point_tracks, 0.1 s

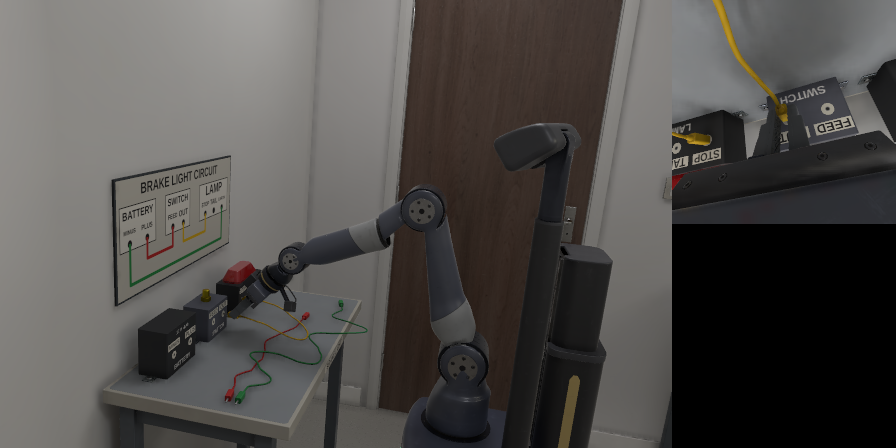R -255 226 1433, -70 64 31, -24 20 -95, 12. Base. Camera 1461, 7 -97 -22
0: (266.6, 282.7, 1.396)
1: (238.0, 309.0, 1.448)
2: (233.0, 313.3, 1.418)
base: (0.000, 0.000, 0.000)

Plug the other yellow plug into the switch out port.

0: (264.4, 282.6, 1.398)
1: (235.0, 309.6, 1.444)
2: (231.8, 312.3, 1.425)
